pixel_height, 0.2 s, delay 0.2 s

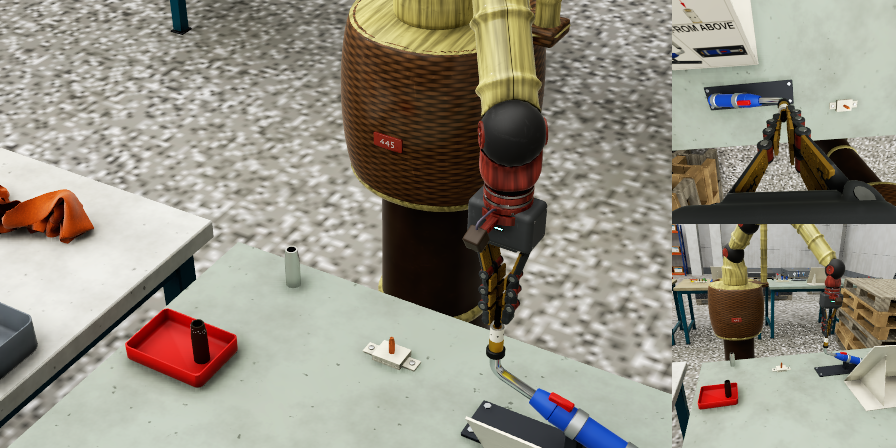R 197 986 1185, 0 100 0, -83 0 56, 8. Base. Camera 1209, -2 58 82, 100 3 0

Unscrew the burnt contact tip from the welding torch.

R498306223500457500492 B500500500
